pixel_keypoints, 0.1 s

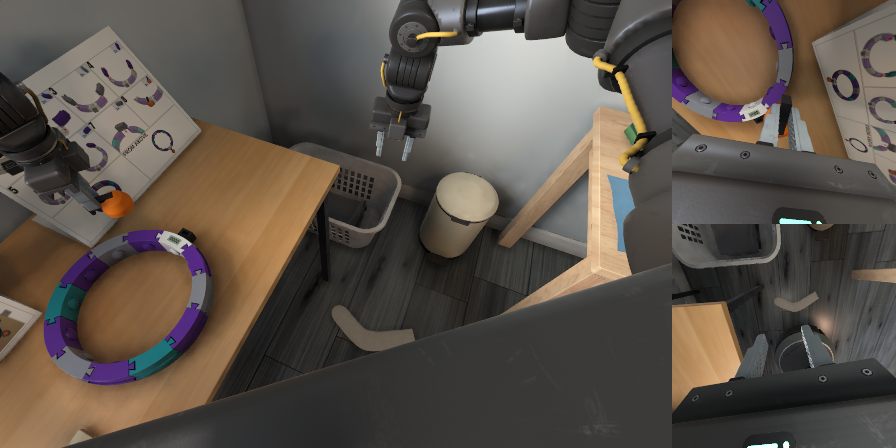R 127 -162 720, 0 53 85, 97 21 -13, 48. L -450 -45 589, -1 53 85, -46 -76 46, 14. Head -16 58. Camera 655, 0 -53 -85

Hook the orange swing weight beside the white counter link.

R565325500541387500570395500 L250383515290449505295458520 E500500
